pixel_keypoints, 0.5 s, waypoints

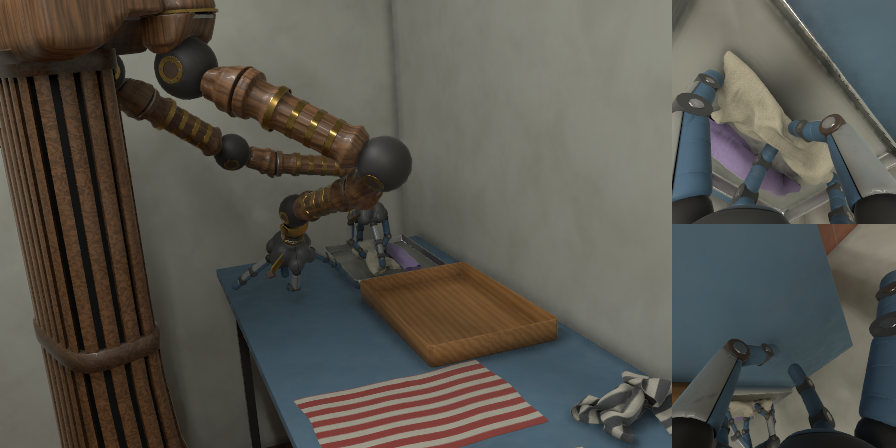R -134 153 1907, -12 66 74, -32 -73 60, 25, tips 0 -22 179, 146 0 158, 0 22 178, -146 0 157. L 112 93 2235, 8 96 26, -96 15 -24, 25, tips 0 22 178, 115 0 177, 0 -23 178, -116 0 177. Base. Camera 725, -8 -96 -26

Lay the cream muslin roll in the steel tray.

R454540500453588501449574499t500500500i500500500m500500500r500500500 L529478498529533498537531497t500494496i500500500m500510495r500500500 B500500500
